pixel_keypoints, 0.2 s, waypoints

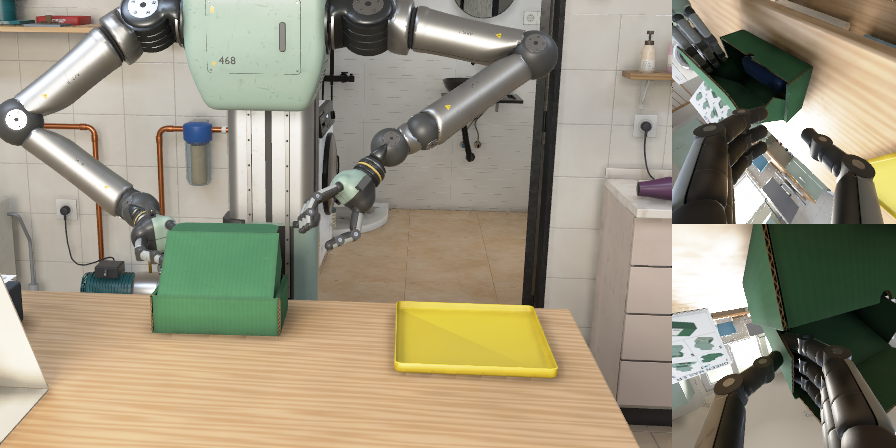R -313 62 1674, 38 38 -84, 92 -20 33, 0, tips 0 -9 144, 23 6 145, 0 7 146, -23 9 147. L -30 17 1705, -59 72 -36, 75 66 10, 38, tips 0 29 145, 23 -27 147, 0 -27 147, -23 -27 147. Base. Camera 595, 1 -97 -25

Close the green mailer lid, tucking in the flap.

R318512500326552500337548500t500506498i500490495m500490495r500492497 L520427482496516492469485494t500500500i500499500m500500500r500499500 B500500500
